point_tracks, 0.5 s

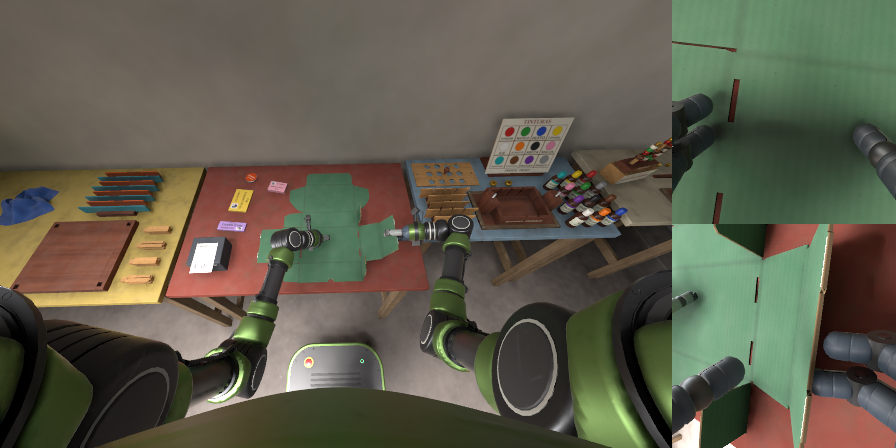R 202 43 906, -57 14 81, 82 9 56, 41, tips 0 -32 129, 12 31 130, -12 21 127. L -100 54 977, -9 2 100, 100 -3 9, 93, tips 0 56 145, 12 -54 146, -12 -54 147. Base. Camera 881, 0 -53 -85
0: (416.1, 230.8, 0.809)
1: (383.3, 233.9, 0.889)
2: (394.8, 234.9, 0.924)
3: (0.000, -0.032, 0.129)
4: (0.012, 0.031, 0.130)
5: (-0.012, 0.021, 0.127)
10: (309.5, 237.7, 0.857)
11: (324.2, 236.0, 0.982)
12: (295.8, 236.9, 0.972)
13: (0.000, 0.056, 0.145)
14: (0.012, -0.054, 0.146)
15: (-0.012, -0.054, 0.147)
base: (0.000, 0.000, 0.000)

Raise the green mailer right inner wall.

0: (395.2, 221.6, 0.759)
1: (361.9, 225.6, 0.837)
2: (375.4, 227.1, 0.874)
5: (-0.012, 0.027, 0.130)
10: (309.9, 239.5, 0.867)
11: (324.2, 238.1, 0.991)
12: (296.2, 238.8, 0.981)
13: (0.000, 0.058, 0.145)
15: (-0.012, -0.049, 0.148)
